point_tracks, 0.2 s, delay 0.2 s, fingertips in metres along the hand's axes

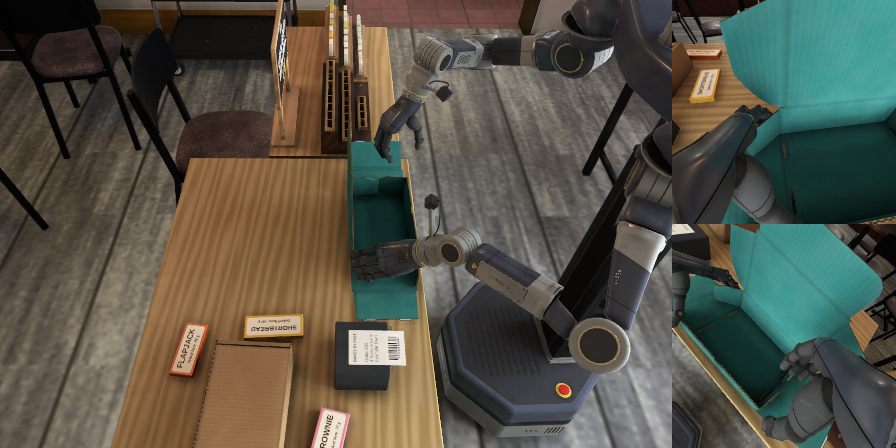R 167 -181 1294, 24 70 67, -92 39 -8, 62, tips 15 8 124, 21 85 125, 4 85 125, -12 85 122, -28 88 110. L 123 67 1240, -4 8 100, 98 -17 5, 96, tips 14 37 106, 21 -130 108, 4 -131 108, -13 -131 104, -31 -125 83. Base. Camera 1843, 0 -65 -76
0: (394.8, 109.0, 1.213)
1: (417.4, 143.8, 1.297)
2: (387.4, 156.2, 1.291)
3 thumb: (0.015, 0.008, 0.124)
4 index: (0.021, 0.085, 0.125)
5 middle: (0.004, 0.085, 0.125)
6 ring: (-0.012, 0.085, 0.122)
7 little: (-0.028, 0.088, 0.110)
10: (394.5, 249.5, 1.121)
11: (410.7, 246.9, 1.243)
12: (362.9, 255.5, 1.237)
13 thumb: (0.014, 0.037, 0.106)
14 index: (0.021, -0.130, 0.108)
15 middle: (0.004, -0.131, 0.108)
16 ring: (-0.013, -0.131, 0.104)
17 little: (-0.031, -0.125, 0.083)
base: (0.000, 0.000, 0.000)

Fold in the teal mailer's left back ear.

0: (395.1, 90.9, 1.212)
1: (410.7, 124.1, 1.313)
2: (385.7, 139.4, 1.288)
3 thumb: (0.015, 0.009, 0.124)
5 middle: (0.004, 0.086, 0.125)
10: (394.6, 252.2, 1.129)
11: (409.0, 250.5, 1.253)
12: (361.6, 258.0, 1.243)
13 thumb: (0.002, 0.031, 0.110)
14 index: (0.022, -0.126, 0.109)
17 little: (-0.031, -0.126, 0.083)
